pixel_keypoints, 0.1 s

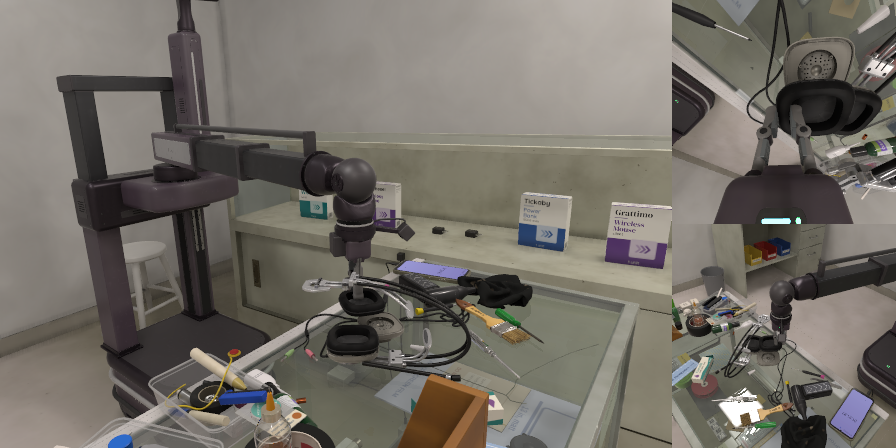R 35 116 794, 3 96 26, 25 25 -94, 12. Camera 396, -3 -96 -26

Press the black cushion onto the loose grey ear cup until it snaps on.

R518499500517594493521600507
